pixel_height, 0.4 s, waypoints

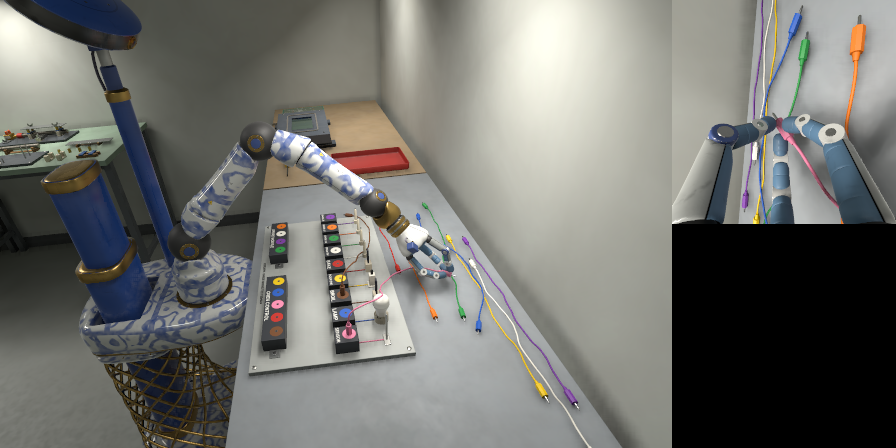R 230 655 814, 67 65 -36, -56 76 32, 12, tips 0 -19 147, 11 0 144, -11 2 145. Base. Camera 702, -4 52 85, 100 7 0

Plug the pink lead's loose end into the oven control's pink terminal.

R421243146525519501488t500500500i482499491m518497491 B500500500
